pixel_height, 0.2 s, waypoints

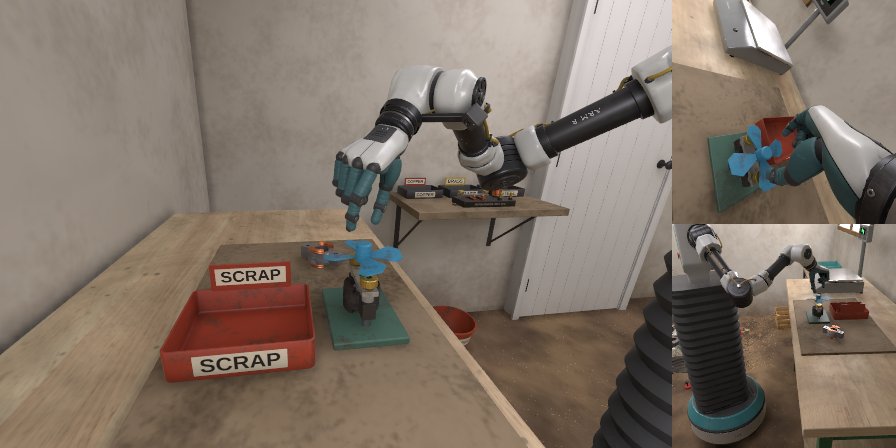R 43 130 418, -18 98 -2, -57 -12 -81, 39, tips 15 7 125, 15 79 126, 7 44 75, -10 40 66, -22 39 59. Base. Camera 307, 1 31 95, 100 -2 0

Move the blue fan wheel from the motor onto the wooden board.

R363224169501500488489t500509500i500495500m500500500r500500500l500500500 B500500500
